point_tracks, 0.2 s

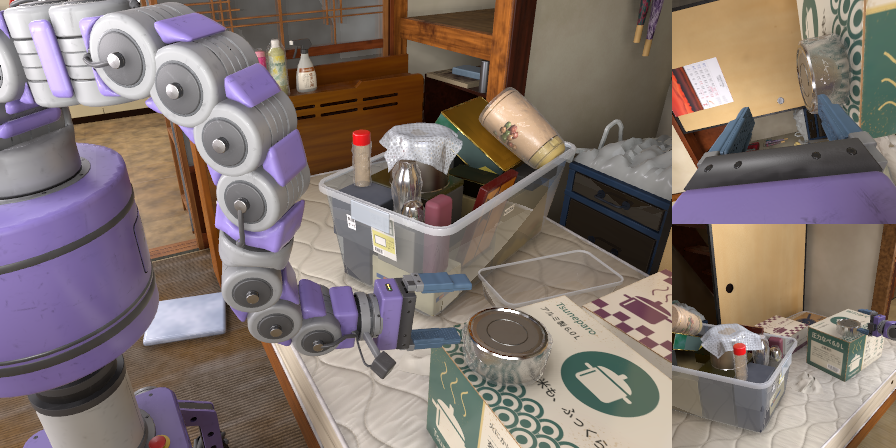R 179 128 773, 99 -4 17, -5 88 47, 90. Base. Camera 827, -4 -88 -48
0: (376.4, 314.0, 0.753)
1: (460.2, 278.5, 0.747)
2: (448.8, 337.1, 0.799)
base: (0.000, 0.000, 0.000)

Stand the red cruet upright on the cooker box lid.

0: (378.5, 286.0, 0.760)
1: (459.8, 251.2, 0.768)
2: (443.2, 309.1, 0.821)
